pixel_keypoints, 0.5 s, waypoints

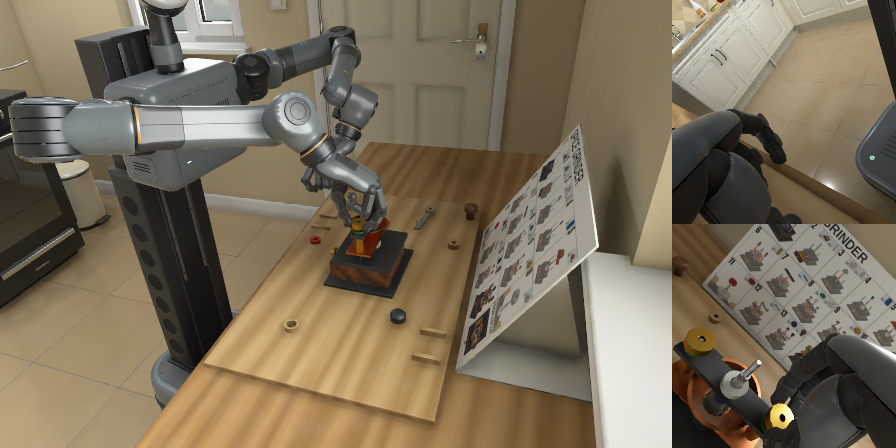R 41 -8 883, 5 87 50, 98 6 -20, 19, tips 16 28 123, 25 63 124, 6 63 125, -14 43 56. L -20 -87 1224, 7 85 53, 78 -38 50, 30, tips 17 -15 108, 27 -78 109, 6 -44 74, -13 -40 66. Base. Camera 610, -7 -85 -52

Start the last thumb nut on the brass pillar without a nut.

R522400497520488505524498491t503513496i500494499m500493497r500500500 L487379500500440502482453498t500501500i500500500m500500500r500500500 B500500500
